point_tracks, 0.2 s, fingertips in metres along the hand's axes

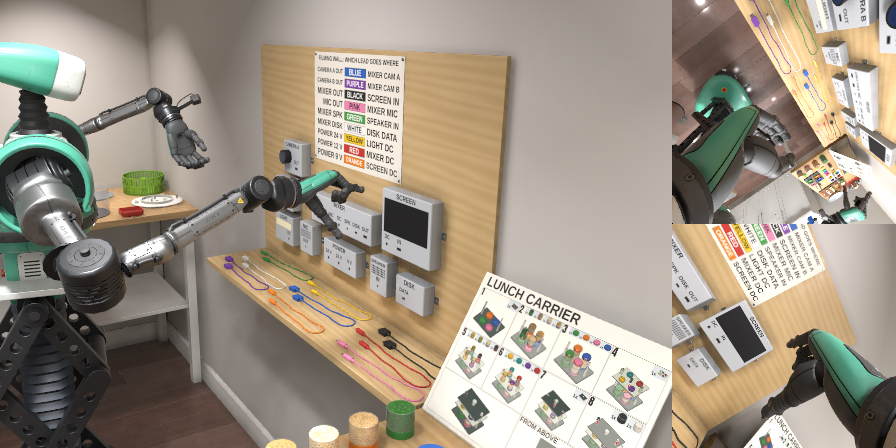R 26 -28 1396, 75 57 34, 40 -80 45, 72, tips 15 -12 123, 15 106 124, 6 44 75, -10 40 66, -21 39 60. L -362 -191 1853, 65 40 -64, 0 -85 -53, 20, tips 15 -29 124, 21 -64 125, 4 -65 125, -12 -65 122, -28 -67 109. Base. Camera 737, 1 -96 -28
0: (303.3, 175.0, 1.354)
1: (338.9, 227.4, 1.375)
2: (356.5, 192.1, 1.416)
3 thumb: (0.015, -0.012, 0.123)
4 index: (0.015, 0.106, 0.124)
5 middle: (0.006, 0.044, 0.075)
6 ring: (-0.010, 0.040, 0.066)
7 little: (-0.021, 0.039, 0.060)
10: (180.7, 138.9, 1.930)
11: (202.1, 146.4, 1.843)
12: (203.5, 159.6, 1.864)
13 thumb: (0.015, -0.029, 0.124)
14 index: (0.021, -0.064, 0.125)
15 middle: (0.004, -0.065, 0.125)
16 ring: (-0.012, -0.065, 0.122)
17 little: (-0.028, -0.067, 0.109)
base: (0.000, 0.000, 0.000)

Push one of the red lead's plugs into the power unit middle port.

0: (310.2, 196.1, 1.323)
1: (325.5, 256.5, 1.359)
2: (356.0, 226.5, 1.391)
10: (180.7, 138.9, 1.931)
11: (202.2, 146.3, 1.843)
12: (203.6, 159.6, 1.864)
